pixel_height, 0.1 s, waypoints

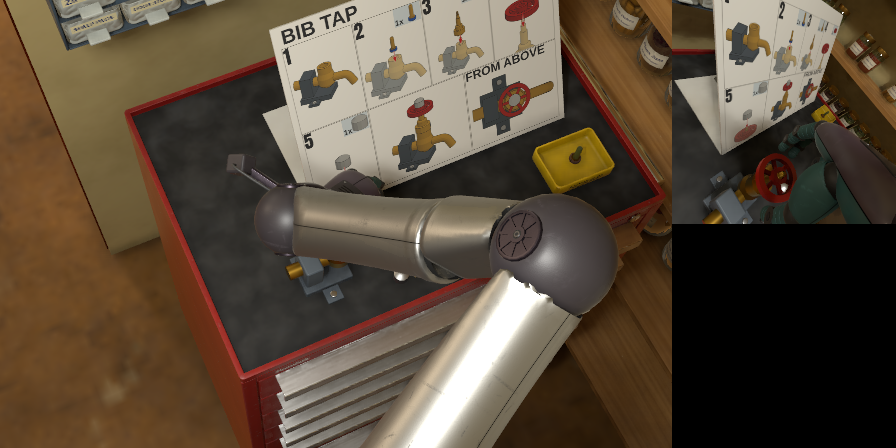R 48 1161 556, 0 100 0, 65 0 76, 68, tips 15 5 124, 24 88 126, 6 88 126, -10 41 62, -22 40 57. Base. Camera 1300, 3 90 43, 100 -4 0

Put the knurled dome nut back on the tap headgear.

R344218149500501500501t500499500i500500500m500500500r500500502l500501501 B500500500
